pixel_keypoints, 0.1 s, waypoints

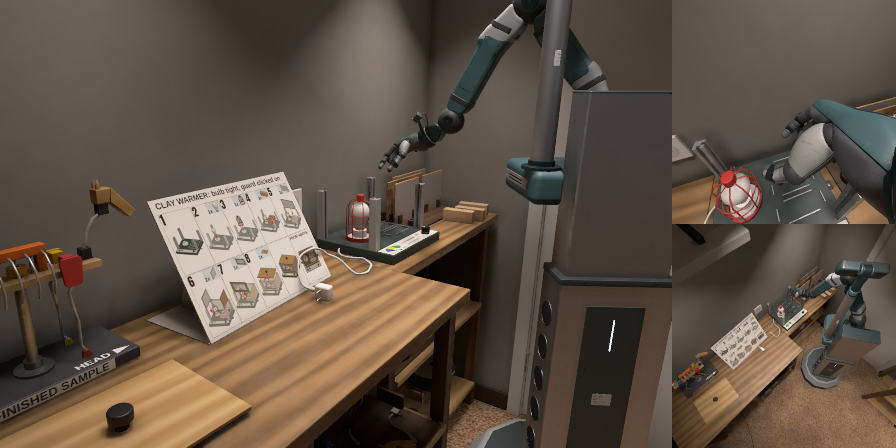R 155 -178 1525, -65 76 -2, -30 -23 93, 34, tips 15 13 124, 15 80 125, 7 44 74. Base. Camera 471, 0 -96 -27

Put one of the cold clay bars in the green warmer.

R585366519564412521557408526t500500500m500500500 B500500500
